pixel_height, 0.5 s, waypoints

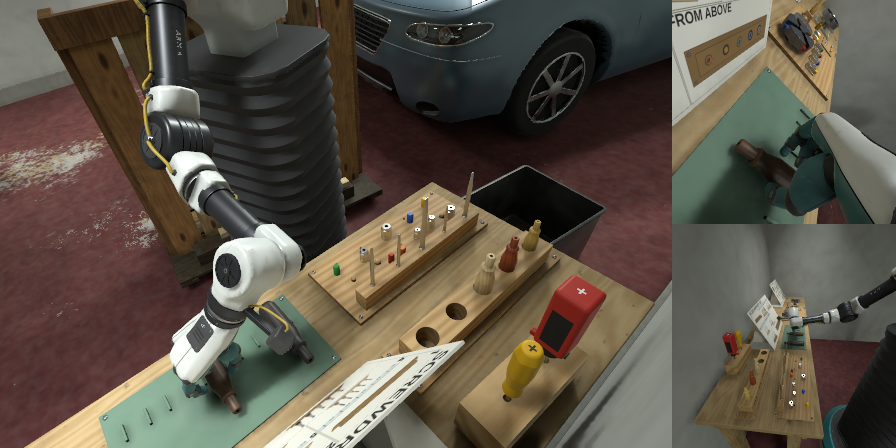R -239 574 281, -9 99 12, -78 0 -63, 23, tips 16 20 124, 16 73 126, 6 44 74, -10 40 66, -21 39 59. Base. Camera 598, -6 68 73, 100 9 0

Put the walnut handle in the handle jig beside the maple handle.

R217379016500500500479t499506500i500490500m500500500r500500500l500500499 B500500500
